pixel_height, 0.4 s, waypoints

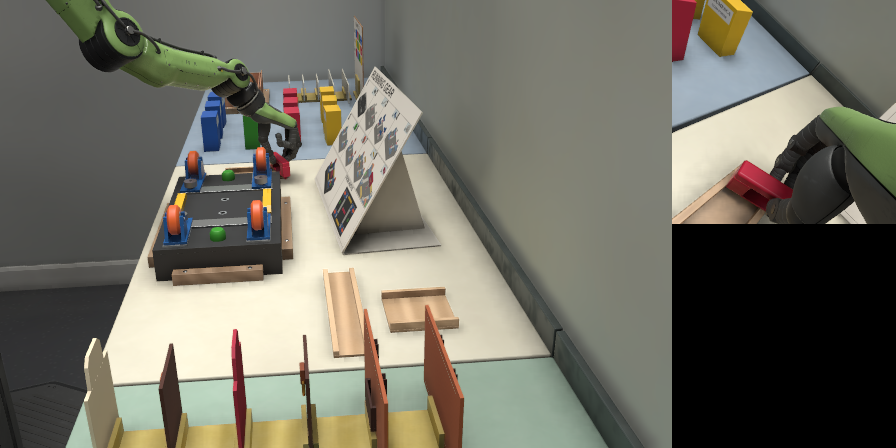R -143 517 1597, 1 100 0, 92 -1 39, 13, tips 15 32 124, 24 60 125, 6 60 125, -10 40 61. Base. Camera 566, -1 39 92, 100 3 0

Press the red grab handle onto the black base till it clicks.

R279153056500500500487t501509497i499494498m500495498r500501496 B500500500
